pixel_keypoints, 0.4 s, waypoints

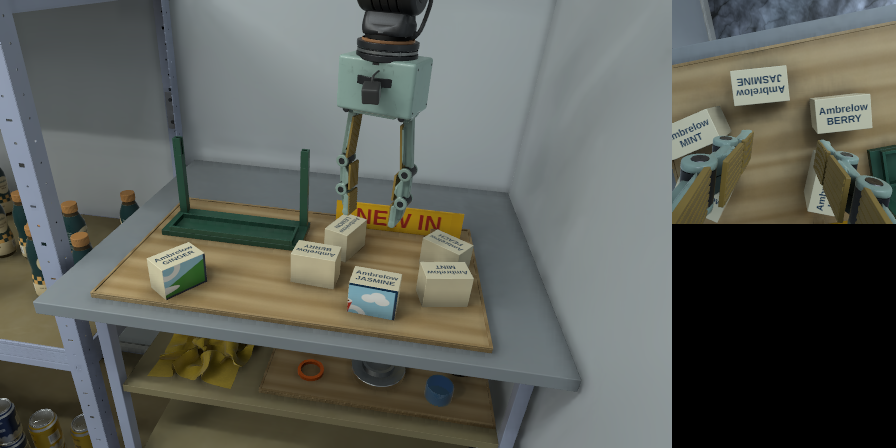R 61 -32 812, -5 88 47, -89 -25 38, 70. Camera 520, 5 -88 -48

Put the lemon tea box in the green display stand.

R515383637531482630490463629
